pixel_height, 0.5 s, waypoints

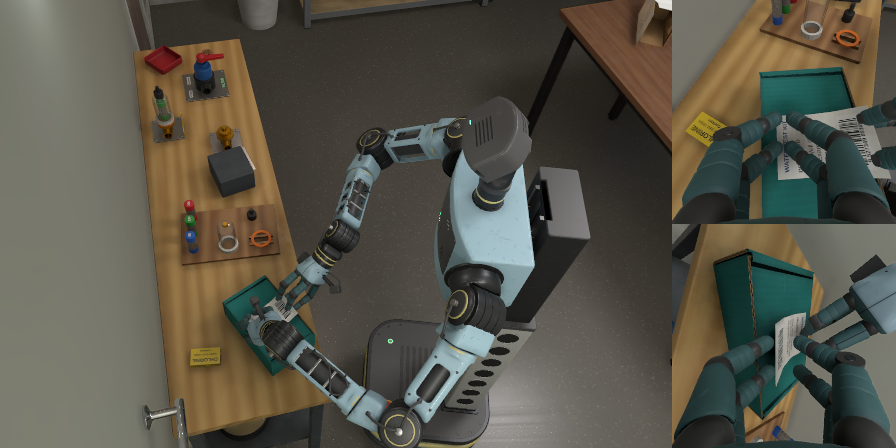R -57 1360 711, -59 62 -51, -47 -79 -40, 19, tips 19 -18 131, 19 18 131, -19 18 131, -19 -18 131. L -139 1368 657, -37 74 56, 83 0 56, 3, tips 19 10 131, 19 -10 131, -19 -9 131, -19 8 131. Base. Camera 1470, 4 82 57, 100 -5 0

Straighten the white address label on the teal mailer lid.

R289299110500476500501t500500500i500500500m500501500r500499500 L254322095500500500499i500500500m500484505r500505502
